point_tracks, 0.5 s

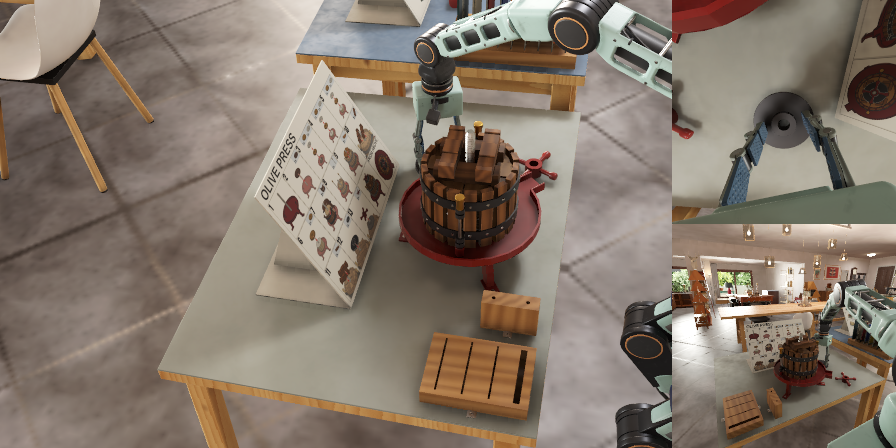R 223 -149 1923, 10 71 69, -99 13 1, 62. Base. Camera 1274, -9 -72 -69
0: (436.8, 110.0, 1.840)
1: (456.6, 151.9, 1.923)
2: (418.9, 156.9, 1.923)
base: (0.000, 0.000, 0.000)

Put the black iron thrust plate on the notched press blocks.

0: (437.1, 110.3, 1.842)
1: (447.7, 153.6, 1.924)
2: (427.8, 156.0, 1.924)
